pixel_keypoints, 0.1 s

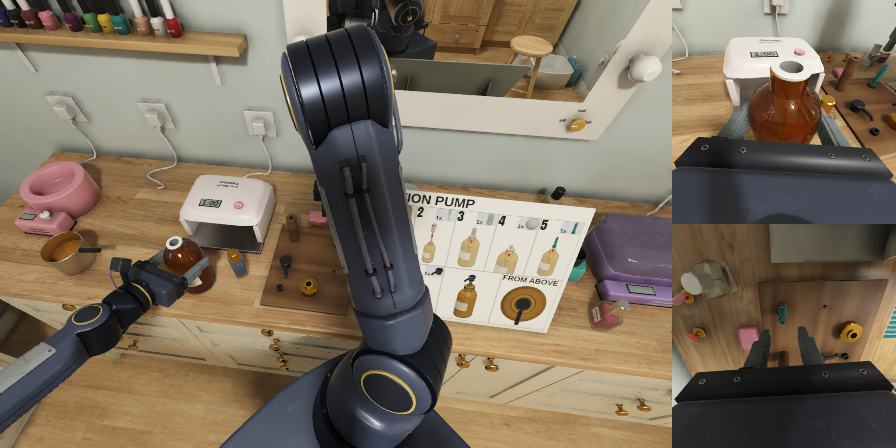R -4 -13 801, 0 61 79, -6 79 -61, 36. L -338 75 754, 37 -49 79, 92 31 -23, 78. Base. Head -42 53. Camera 749, 0 -60 -80

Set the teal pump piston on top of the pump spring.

R501444514501481512499508513 L308598500368557502335538499 B500500500
